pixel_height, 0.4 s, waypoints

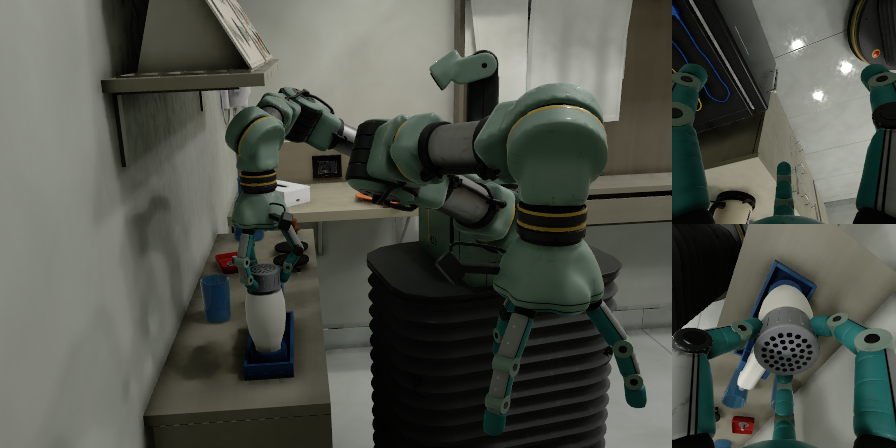R -136 374 1021, -1 100 0, -100 -1 -4, 50, tips 0 -31 145, 30 18 146, -29 18 146. L 186 323 551, 0 100 0, -24 0 97, 142, tips 0 82 147, 71 -41 147, -71 -41 147. Base. Camera 545, -1 27 96, 100 4 0

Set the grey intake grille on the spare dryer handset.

R264276170500616499485t500529486i459480475m539478476 L541383222500500500500 B500500500
